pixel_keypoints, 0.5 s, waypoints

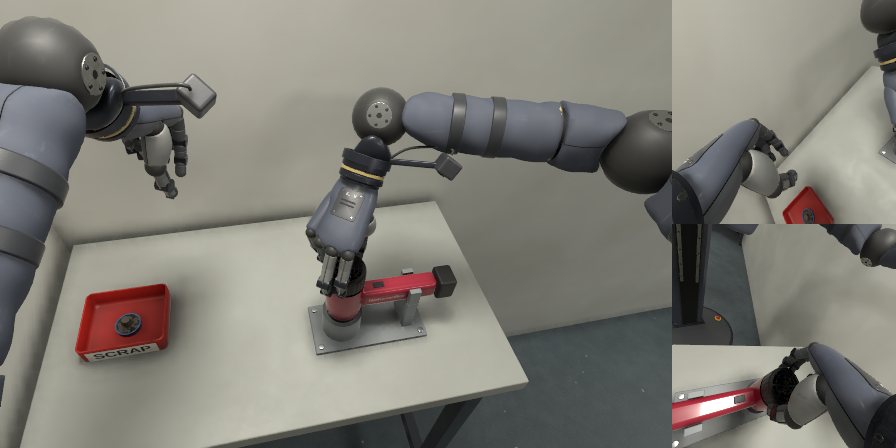R 16 69 622, -3 68 73, -46 64 -62, 50, tips 15 14 124, 23 79 125, 6 80 125, -10 43 56, -22 41 51. L -201 -58 536, -4 68 73, -5 73 -68, 12, tips 15 -27 124, 15 -66 125, 7 -44 75, -10 -40 66, -21 -39 59. Base. Camera 658, 4 -68 -73

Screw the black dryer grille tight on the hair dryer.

R516484501529568473491574530t502525495i499488498m500487497r500500500l500500500 L312298499334444496343414502t500499500i501500500m500500499r500500500l500500500 B500500500
